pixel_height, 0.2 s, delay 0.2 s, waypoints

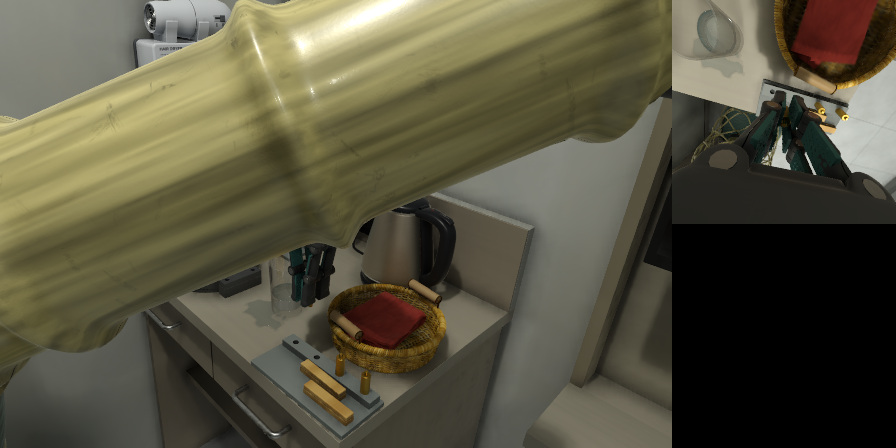R -17 396 625, 0 100 0, 71 0 -70, 8. Base. Camera 528, 2 42 91, 100 -5 0

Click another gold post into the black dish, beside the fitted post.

R278244152500500500492 B500500500
